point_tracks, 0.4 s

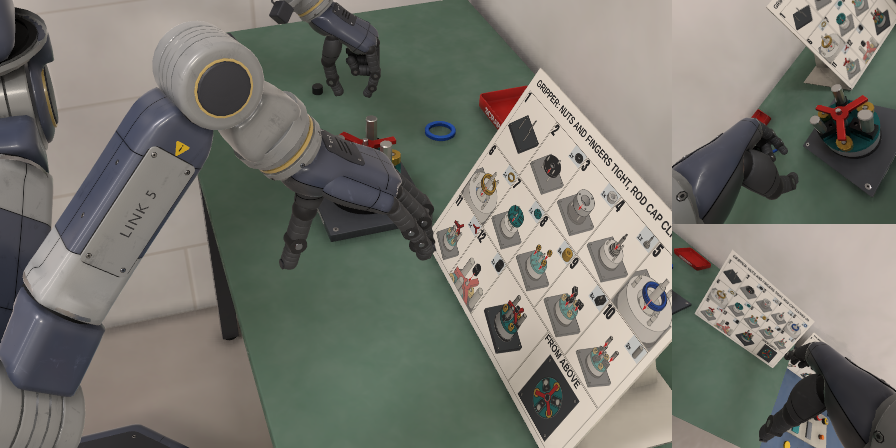R 15 19 820, 2 77 64, 96 -19 20, 96, tips 15 -12 123, 21 106 124, 4 106 125, -13 107 122, -28 104 102. L 28 -214 1413, 4 77 63, -99 -7 15, 18, tips 15 -23 124, 15 -69 125, 6 -43 74, -10 -40 66, -22 -39 60. Base. Camera 865, -2 -77 -64
0: (349.8, 134.8, 0.743)
1: (289.6, 256.4, 0.808)
2: (410.6, 231.6, 0.832)
3: (0.015, -0.012, 0.123)
4: (0.021, 0.106, 0.124)
5: (0.004, 0.106, 0.125)
6: (-0.013, 0.107, 0.122)
7: (-0.028, 0.104, 0.102)
10: (350.7, 17.9, 1.337)
11: (341.0, 87.0, 1.415)
12: (364.6, 88.2, 1.410)
13: (0.015, -0.023, 0.124)
14: (0.015, -0.069, 0.125)
15: (0.006, -0.043, 0.074)
16: (-0.010, -0.040, 0.066)
17: (-0.022, -0.039, 0.060)
base: (0.000, 0.000, 0.000)

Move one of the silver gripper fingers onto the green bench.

0: (350.1, 135.3, 0.743)
1: (289.8, 256.7, 0.808)
2: (410.7, 232.0, 0.832)
10: (369.8, 33.7, 1.254)
11: (360.1, 106.0, 1.333)
12: (383.5, 107.7, 1.326)
13: (0.015, -0.021, 0.125)
14: (0.015, -0.068, 0.125)
15: (0.006, -0.043, 0.073)
16: (-0.010, -0.040, 0.065)
17: (-0.021, -0.039, 0.059)
